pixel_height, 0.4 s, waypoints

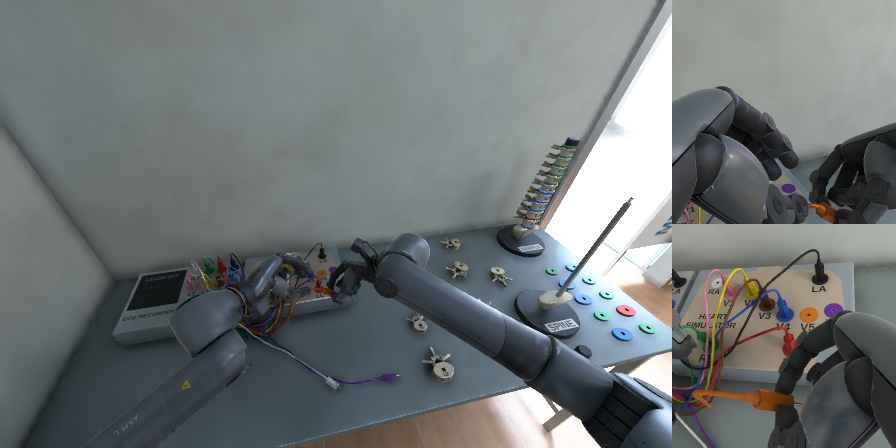R -11 528 416, -63 70 -33, -9 35 93, 0, tips 16 34 107, 25 57 109, 6 45 64, -13 42 57. L -68 456 398, 67 67 30, 8 34 -94, 22, tips 16 -28 124, 25 -66 125, 6 -67 124, -13 -40 66. Base. Camera 667, 0 61 80, 100 0 0

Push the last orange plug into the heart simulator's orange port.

R328293146499499502500t503512495i499489494m500500500r500500500 L304280210t500500500i500500499m500500500r500500500
